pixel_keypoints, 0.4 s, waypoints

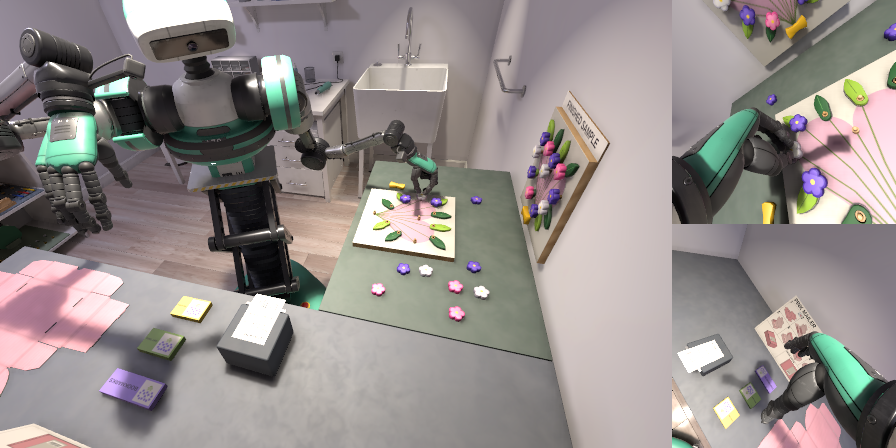R -360 -37 506, 7 76 65, 19 63 -75, 96, tips 15 -12 123, 21 106 124, 4 106 125, -13 107 122, -28 104 102. L 287 -113 1038, 6 76 65, -99 -2 11, 4, tips 15 -38 123, 23 -56 125, 6 -58 125, -10 -40 66, -21 -39 59. Base. Camera 667, -7 -76 -65

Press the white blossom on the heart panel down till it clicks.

R234359499291436499266498499 L588406510579453509589453509t500503501i500498500m500500500r500500500l501500501 B500500500
